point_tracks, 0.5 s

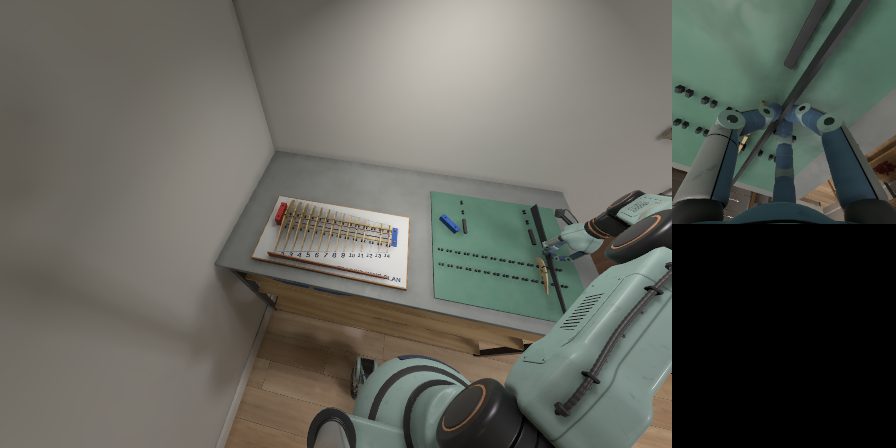R 733 99 766, -5 53 85, 97 21 -8, 0, tips 0 -11 146, 6 4 146, -5 4 146. Base. Camera 737, 0 -54 -84
0: (583.9, 234.9, 0.664)
1: (546.2, 251.3, 0.767)
2: (552.4, 252.6, 0.765)
3: (0.000, -0.011, 0.146)
4: (0.006, 0.004, 0.146)
5: (-0.005, 0.004, 0.146)
base: (0.000, 0.000, 0.000)

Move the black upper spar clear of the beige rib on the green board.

0: (589.8, 231.6, 0.649)
1: (549.8, 248.8, 0.752)
2: (557.6, 250.4, 0.750)
3: (0.000, 0.004, 0.139)
4: (-0.011, -0.007, 0.133)
5: (0.012, -0.007, 0.133)
